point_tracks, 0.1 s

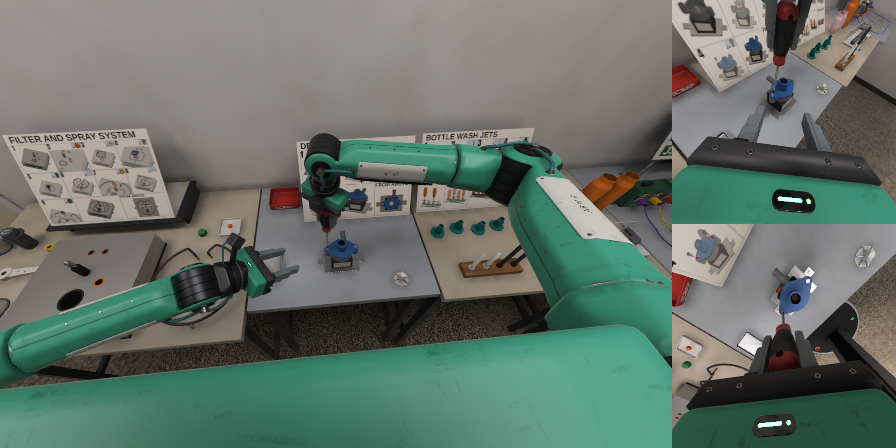R -26 -12 659, -1 60 80, 82 46 -34, 33. L -125 93 617, 67 -13 73, 64 61 -48, 55. Base. Head -5 53. Camera 1622, 0 -60 -80
0: (324.2, 187.1, 0.563)
1: (317.8, 214.3, 0.668)
2: (333.5, 223.2, 0.650)
10: (240.7, 273.0, 0.529)
11: (294.0, 270.1, 0.599)
12: (278.0, 249.9, 0.635)
base: (0.000, 0.000, 0.000)
head: (-0.094, 0.920)

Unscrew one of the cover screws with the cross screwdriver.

0: (324.1, 188.3, 0.567)
1: (322.6, 218.0, 0.666)
2: (328.5, 221.3, 0.660)
10: (240.7, 273.0, 0.529)
11: (294.0, 270.1, 0.599)
12: (278.0, 249.9, 0.634)
head: (-0.097, 0.918)
